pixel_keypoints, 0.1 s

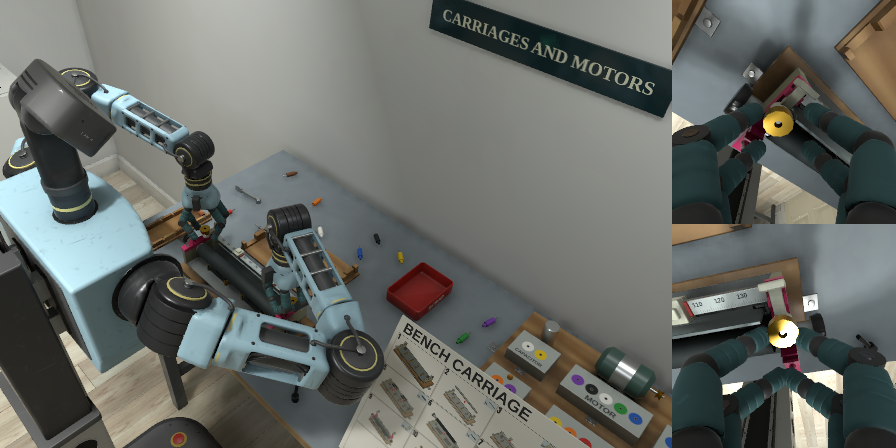R -111 171 1203, -10 78 61, 57 55 -61, 15, tips 19 -17 130, 19 15 130, -19 5 126, -19 -4 126. L -313 16 1371, -2 80 60, 100 4 -2, 32, tips 19 23 131, 19 -25 131, -19 -24 131, -19 24 131. Base. Camera 1039, 3 -75 -66

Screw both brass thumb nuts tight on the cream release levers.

R451555500447612497451622505t500540471i499450447m500460457r500540457 L367446501385502510365513493t500500500i500500500m500500500r500500500 B500500500
